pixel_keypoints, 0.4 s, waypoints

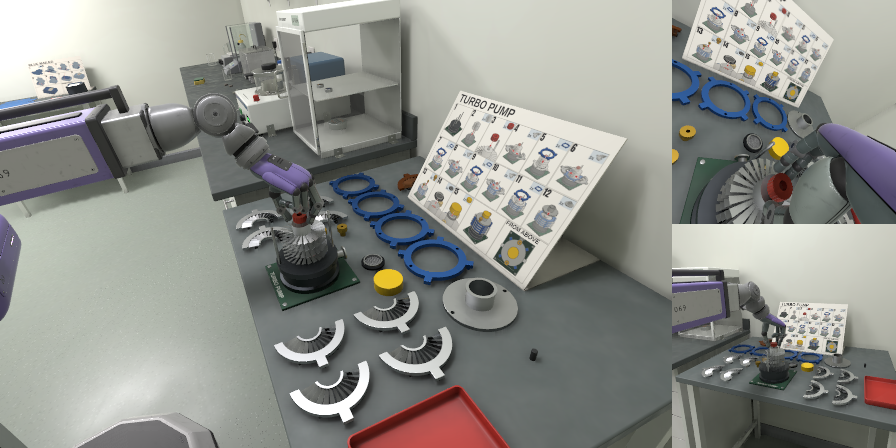R -71 -17 713, 9 84 53, 98 2 -20, 31, tips 15 24 122, 24 70 123, 6 71 123, -9 31 78, -18 32 70. Base. Camera 516, -11 -84 -54

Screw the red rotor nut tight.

R452399497453493475472479522t500500500m500500500r500500499l500500501 B500500500
